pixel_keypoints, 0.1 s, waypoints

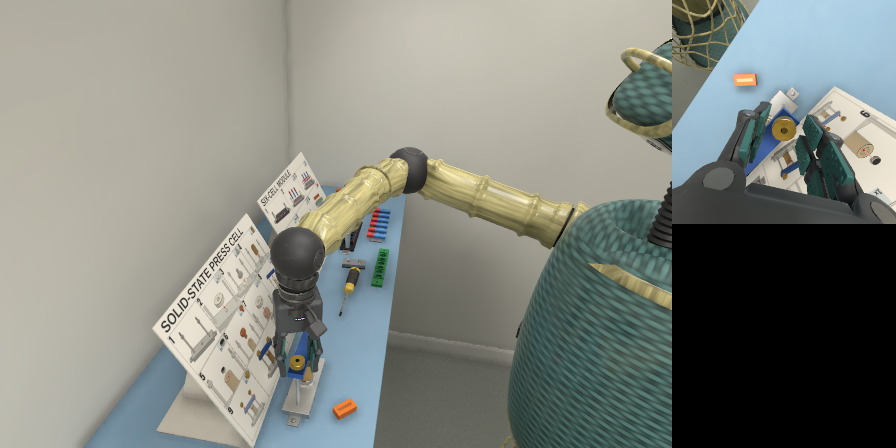R -72 252 791, -4 89 46, -97 8 -23, 44. Base. Camera 737, 3 -88 -47

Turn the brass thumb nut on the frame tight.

R460622499472683521447714478 B500500500
